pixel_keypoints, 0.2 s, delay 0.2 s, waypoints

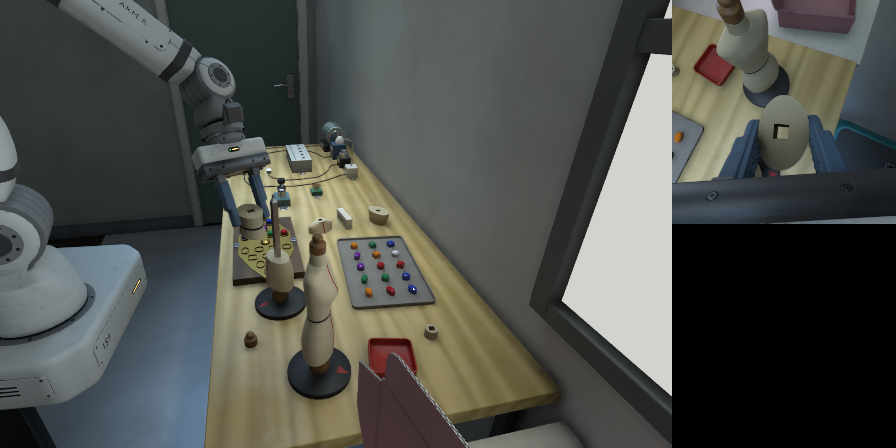R -142 -14 633, 30 95 2, -80 27 -53, 40. Base. Camera 562, 1 -88 -47

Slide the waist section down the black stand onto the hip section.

R407332587442422586417431593 B500500500
